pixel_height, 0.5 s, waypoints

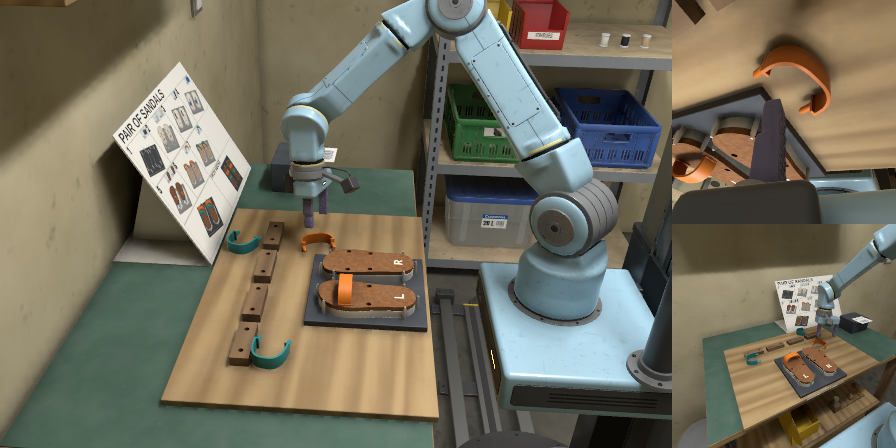R -40 645 1080, 4 98 -18, 31 16 94, 72. Camera 718, 1 52 86, 100 -2 0

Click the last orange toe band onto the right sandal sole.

R317216075480420517500
